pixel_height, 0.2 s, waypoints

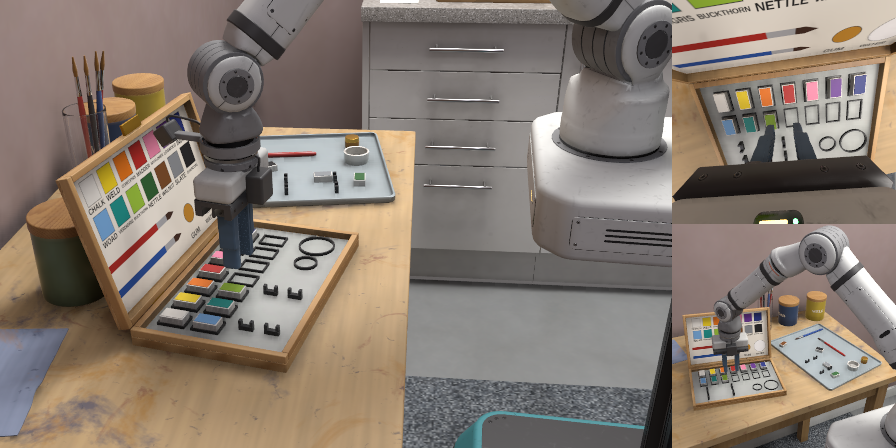R -126 499 889, 0 100 1, 33 -1 94, 26. Base. Camera 562, 0 46 89, 100 1 0

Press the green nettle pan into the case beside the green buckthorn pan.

R260225072500522500500 B500500500
